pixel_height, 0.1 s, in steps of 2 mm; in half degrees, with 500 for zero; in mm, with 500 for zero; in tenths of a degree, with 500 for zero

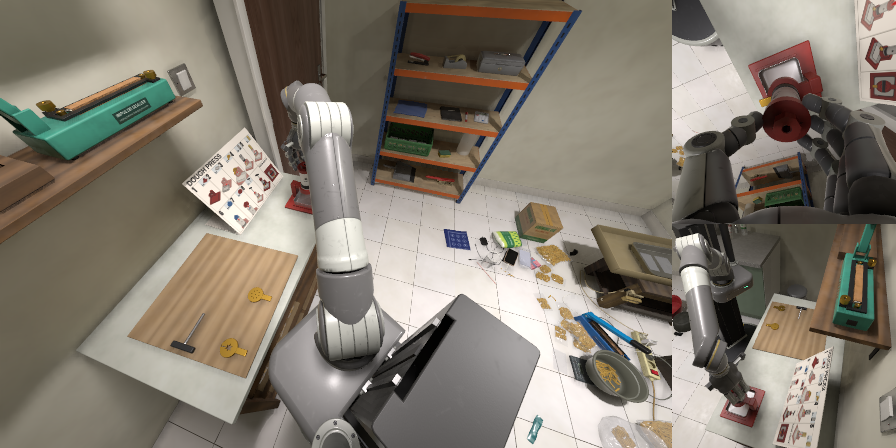R -133 613 795, 0 100 0, -76 0 65, 59, tips 0 -39 175, 30 32 177, 0 44 178, -30 31 177. Base. Camera 1627, 0 79 61, 100 0 0

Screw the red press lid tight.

R304165507500550500485t500514497i500497499m500486498r500498499 B500500500
